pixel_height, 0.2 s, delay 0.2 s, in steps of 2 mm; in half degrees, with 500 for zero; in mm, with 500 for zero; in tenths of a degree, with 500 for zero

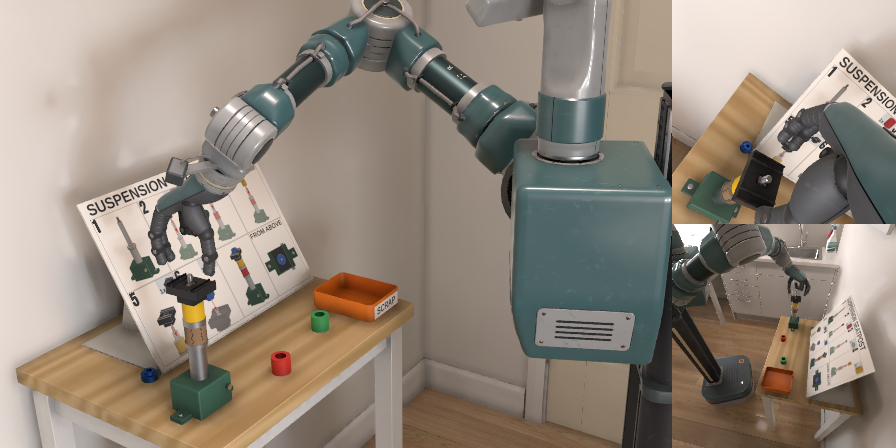R -225 473 1106, -1 100 1, -82 -1 57, 67, tips 15 6 124, 23 88 125, 6 88 125, -10 40 66, -22 39 59. Base. Camera 1469, -1 36 93, 100 3 0

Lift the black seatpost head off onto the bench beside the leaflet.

R189283480500500499501t500500500i500500500m500500500r500500500l501500499
